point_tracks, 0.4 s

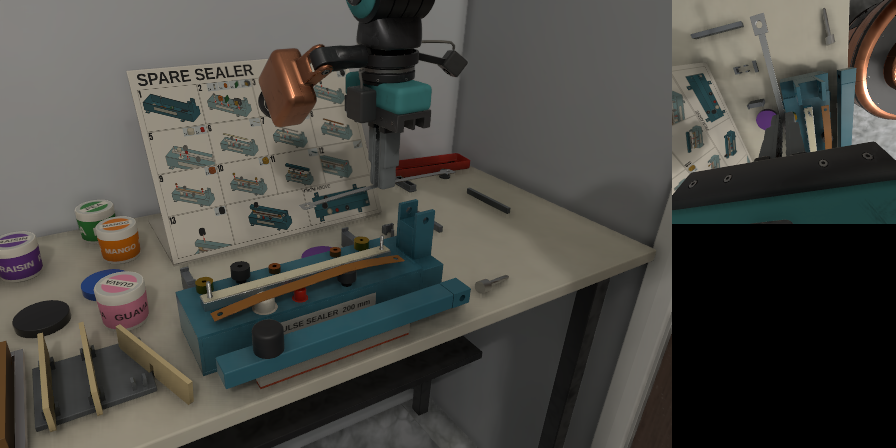R 58 -60 659, 0 89 45, 51 39 -77, 7. Camera 379, 0 -89 -45
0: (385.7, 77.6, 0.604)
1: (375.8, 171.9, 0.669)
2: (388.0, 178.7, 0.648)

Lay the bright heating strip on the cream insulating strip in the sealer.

0: (311.7, 91.8, 0.538)
1: (309.5, 196.1, 0.600)
2: (317.6, 202.6, 0.584)
